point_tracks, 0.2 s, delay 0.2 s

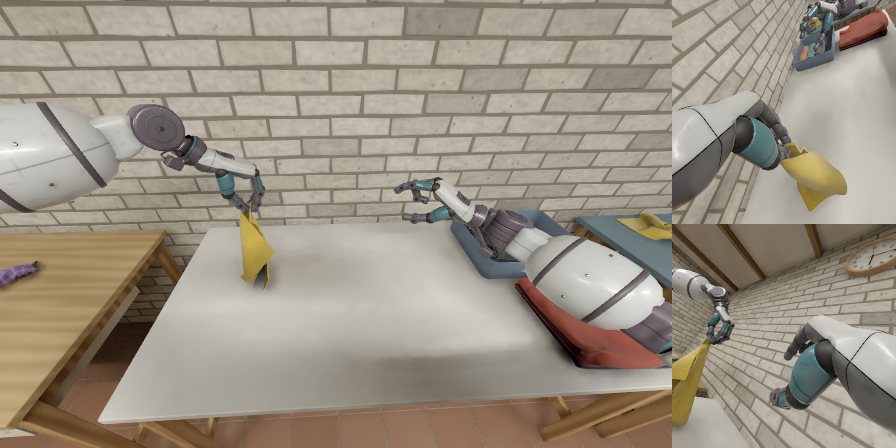R 191 -58 669, -80 8 60, -35 -87 -35, 39, tips 21 17 153, 22 98 154, 9 54 93. L -233 -46 634, 2 78 63, -80 39 -46, 0, tips 22 -53 151, 30 -70 154, 6 -68 152. Base. Head 0 38. Camera 1504, 0 -79 -62
0: (450.2, 195.8, 0.597)
1: (406.2, 211.6, 0.679)
2: (400.9, 192.5, 0.659)
3: (0.021, 0.017, 0.153)
4: (0.022, 0.098, 0.154)
5: (0.009, 0.054, 0.093)
10: (233.9, 163.3, 0.559)
11: (243.1, 207.0, 0.630)
12: (250.5, 204.3, 0.639)
13: (0.022, -0.053, 0.151)
14: (0.030, -0.070, 0.154)
15: (0.006, -0.068, 0.152)
base: (0.000, 0.000, 0.000)
head: (-0.001, 0.663)

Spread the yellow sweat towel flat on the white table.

0: (450.5, 196.1, 0.597)
1: (405.4, 207.1, 0.677)
2: (401.5, 196.2, 0.657)
3: (0.022, 0.034, 0.151)
4: (0.023, 0.081, 0.152)
5: (0.009, 0.054, 0.088)
10: (239.5, 147.6, 0.530)
11: (248.6, 195.1, 0.601)
12: (256.1, 192.3, 0.611)
13: (0.025, -0.077, 0.140)
14: (0.029, -0.052, 0.146)
15: (0.006, -0.062, 0.149)
